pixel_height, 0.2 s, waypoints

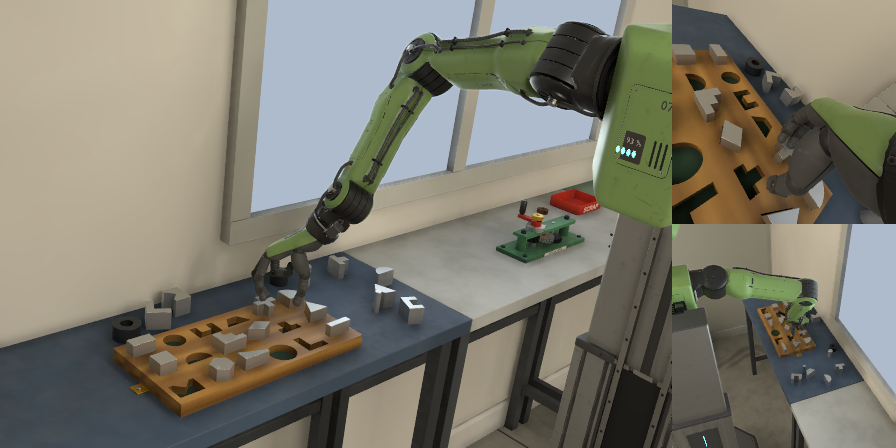R -20 714 1411, 1 99 -13, -97 4 26, 47, tips 15 16 124, 24 78 125, 6 78 125, -10 41 65. Camera 786, 4 37 93, 99 -12 0

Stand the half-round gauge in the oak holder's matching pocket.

R297283072500512500501t500500500i500501500m500500500r500500499
